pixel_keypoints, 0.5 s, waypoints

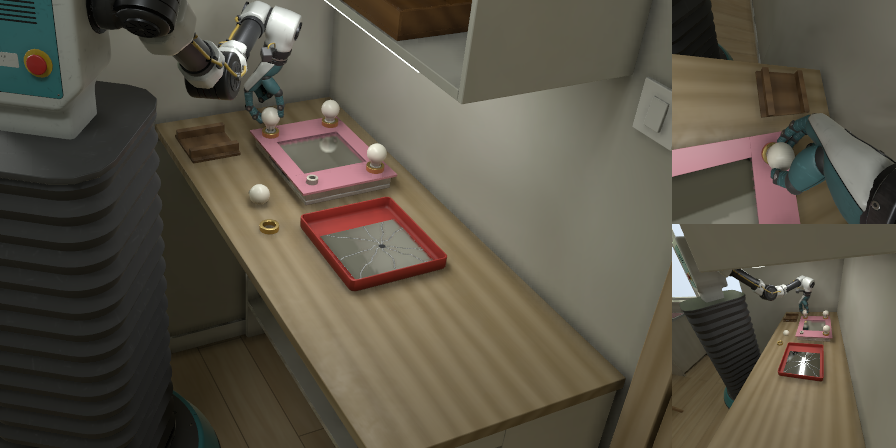R -157 -262 2079, 31 84 44, -91 13 38, 35, tips 14 23 124, 24 72 125, 6 72 125, -10 40 61, -21 40 55. Base. Camera 1033, 6 -83 -55

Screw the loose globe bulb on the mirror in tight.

R435260514434337495434335504t503523493i498485496m500486495r500501496l500501497 B500500500
